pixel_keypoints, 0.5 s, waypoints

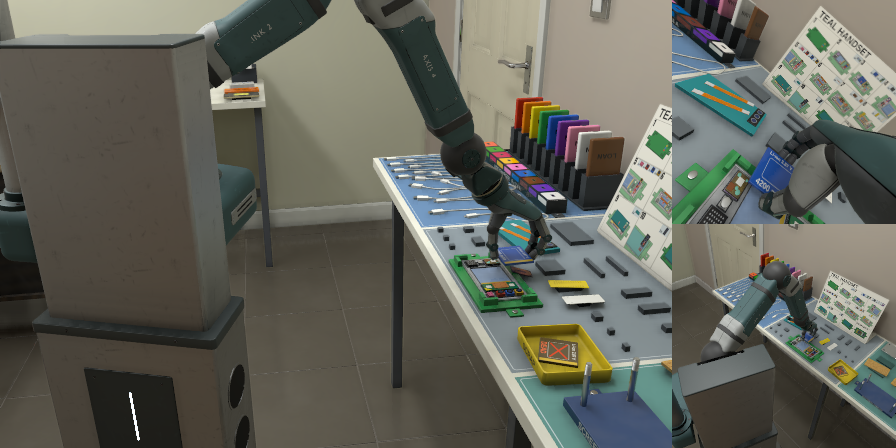R 329 51 1216, 2 89 45, 99 -7 9, 52, tips 15 12 125, 21 78 125, 4 79 125. Base. Camera 573, -3 -92 -38

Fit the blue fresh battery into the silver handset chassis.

R660468488639557491670554488t500511499i500494499m500495499 B500500500
